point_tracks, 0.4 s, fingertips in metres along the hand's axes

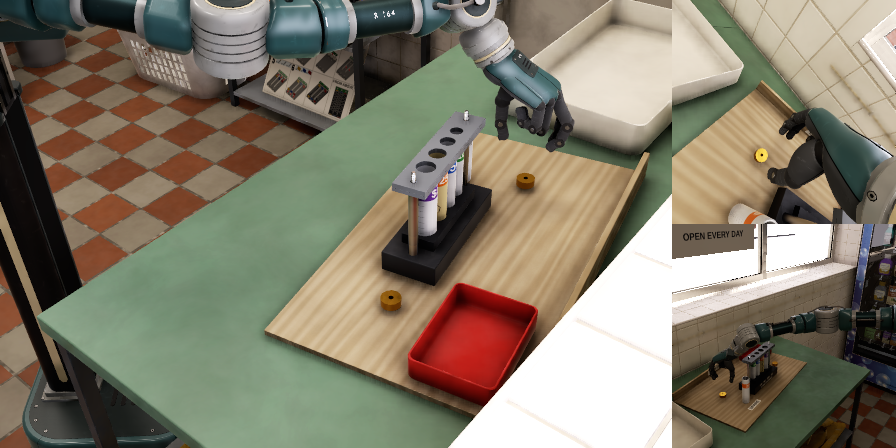R 283 -130 1194, 4 79 61, 92 20 -33, 56, tips 15 12 125, 24 82 126, 7 83 125, -10 40 65, -21 39 59. Base. Camera 748, -5 -79 -61
0: (535.6, 60.1, 1.121)
1: (501.5, 130.4, 1.207)
2: (553.0, 139.0, 1.181)
3 thumb: (0.015, 0.012, 0.125)
4 index: (0.024, 0.082, 0.126)
5 middle: (0.007, 0.083, 0.125)
6 ring: (-0.010, 0.040, 0.065)
7 little: (-0.021, 0.039, 0.059)
base: (0.000, 0.000, 0.000)

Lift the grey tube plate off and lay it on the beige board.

0: (520.7, 10.9, 1.048)
1: (485.9, 88.7, 1.135)
2: (539.9, 98.4, 1.107)
3 thumb: (0.015, 0.011, 0.125)
5 middle: (0.007, 0.082, 0.125)
7 little: (-0.021, 0.039, 0.060)
